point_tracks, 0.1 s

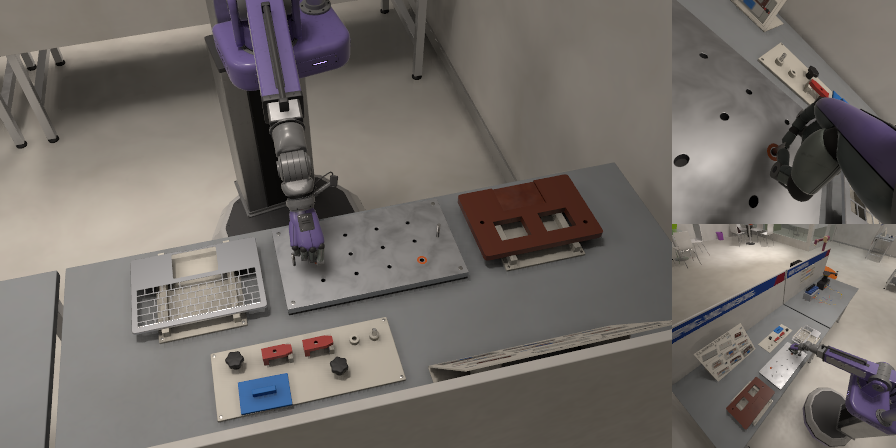R -47 80 1568, 4 65 76, 21 74 -64, 0, tips 18 37 104, 19 57 104, 7 33 73, -8 29 67, -17 31 59. Base. Camera 1283, -4 -65 -76
0: (311.8, 224.0, 1.477)
1: (314.5, 253.2, 1.574)
2: (316.2, 259.7, 1.562)
3: (0.018, 0.037, 0.104)
4: (0.019, 0.057, 0.104)
5: (0.007, 0.033, 0.073)
6: (-0.008, 0.029, 0.067)
7: (-0.017, 0.031, 0.059)
base: (0.000, 0.000, 0.000)

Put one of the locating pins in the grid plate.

0: (312.1, 224.5, 1.478)
1: (314.8, 253.7, 1.576)
2: (316.5, 260.2, 1.563)
3: (0.018, 0.040, 0.102)
4: (0.020, 0.053, 0.101)
6: (-0.008, 0.030, 0.064)
7: (-0.016, 0.031, 0.060)
